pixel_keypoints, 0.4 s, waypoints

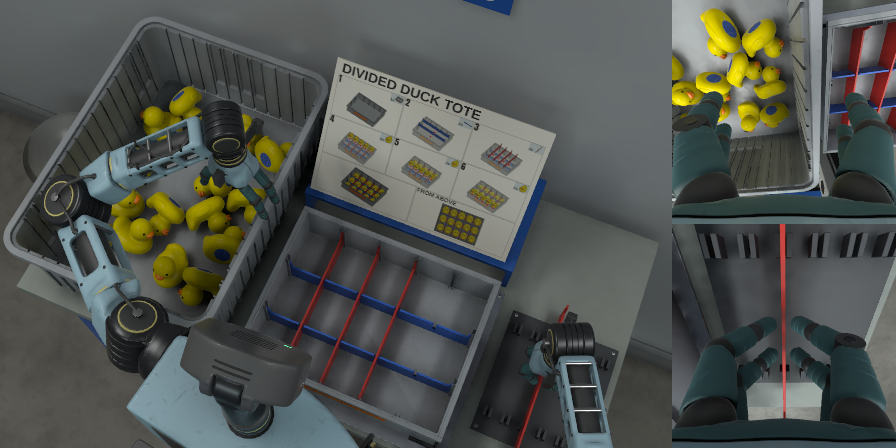R 395 284 1660, 2 40 92, 92 36 -18, 12, tips 18 -14 131, 19 14 131, -19 14 131, -19 -14 131. L -178 -64 1617, 1 41 91, 85 47 -23, 112, tips 19 66 131, 19 -66 131, -19 -66 131, -19 66 131. Base. Camera 1699, -1 -41 -91

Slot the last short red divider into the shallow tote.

R716705510694724509713736508t500501500i500500500m500500500r500500500 L395400500
